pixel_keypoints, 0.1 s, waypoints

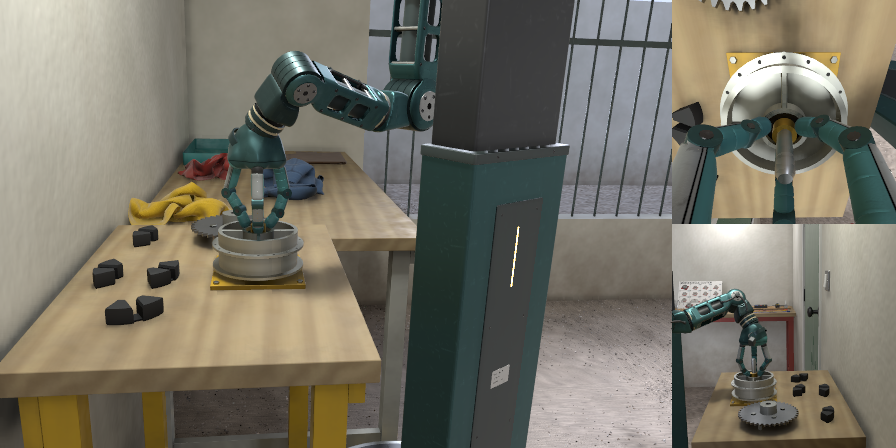R -130 -5 953, -2 96 27, 92 13 -37, 28, tips 0 -24 152, 19 11 153, -19 11 152. Base. Camera 346, 3 -96 -27

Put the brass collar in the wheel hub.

R422372496402475501442485490t500487500i513507500m483510500 B501500500
